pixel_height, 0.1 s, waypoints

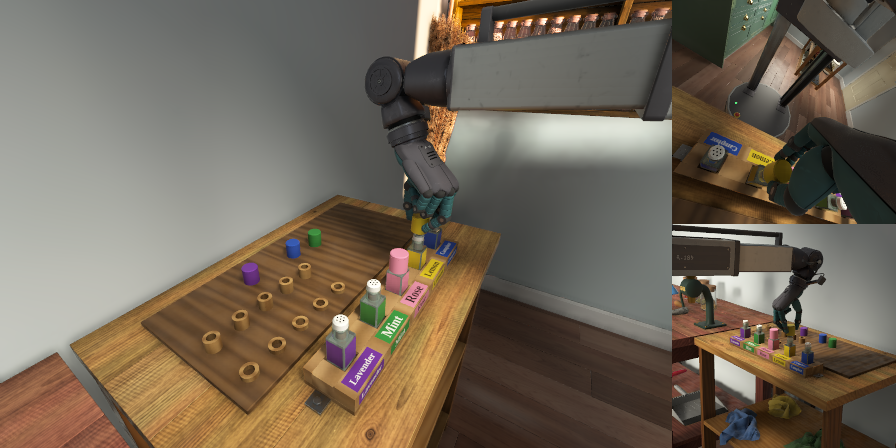R 146 242 481, -12 98 14, 65 18 -73, 23, tips 15 25 122, 23 63 123, 6 62 123, -8 29 64, -17 31 56. Camera 367, -1 46 89, 100 2 0

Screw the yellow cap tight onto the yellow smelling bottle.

R421220122496500498485t500510498i499495499m499494498r500500499l501499502
